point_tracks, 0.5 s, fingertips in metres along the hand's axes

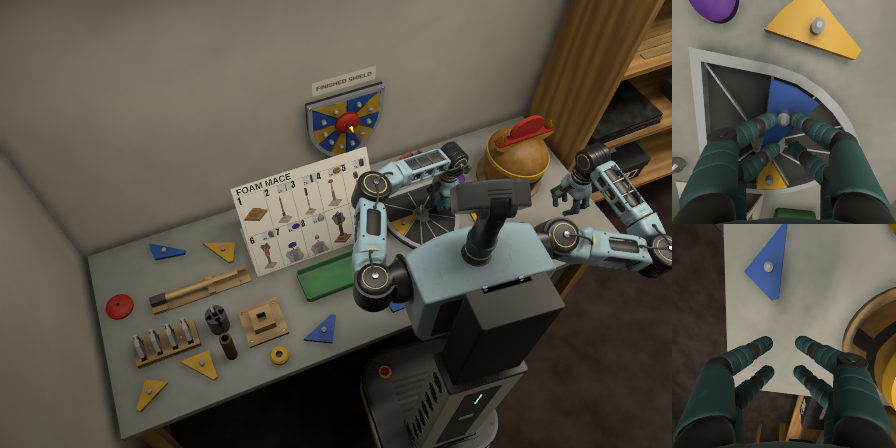R 700 -57 1699, 0 56 83, -53 -70 48, 22, tips 19 -19 131, 19 19 131, -19 18 131, -19 -19 131. L 338 -69 1783, 1 56 83, 55 69 -47, 11, tips 19 13 131, 19 -14 131, -19 -12 130, -19 12 131. Base. Camera 1515, 0 -56 -83
0: (578.6, 179.9, 1.600)
1: (569.6, 209.2, 1.689)
2: (559.5, 199.7, 1.709)
3 thumb: (0.019, -0.019, 0.131)
4 index: (0.019, 0.019, 0.131)
5 middle: (-0.019, 0.018, 0.131)
6 ring: (-0.019, -0.019, 0.131)
10: (446.6, 177.8, 1.683)
11: (443.7, 204.6, 1.775)
12: (437.5, 198.1, 1.790)
13 thumb: (0.019, 0.013, 0.131)
14 index: (0.019, -0.014, 0.131)
15 middle: (-0.019, -0.012, 0.130)
16 ring: (-0.019, 0.012, 0.131)
base: (0.000, 0.000, 0.000)

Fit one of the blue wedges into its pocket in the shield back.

0: (578.5, 179.8, 1.600)
1: (569.6, 209.2, 1.689)
2: (559.5, 199.6, 1.709)
4 index: (0.019, 0.020, 0.131)
5 middle: (-0.019, 0.019, 0.131)
10: (444.9, 184.7, 1.711)
11: (441.7, 210.3, 1.804)
12: (436.4, 204.7, 1.817)
13 thumb: (0.019, 0.012, 0.131)
14 index: (0.019, -0.012, 0.130)
16 ring: (-0.019, 0.013, 0.131)
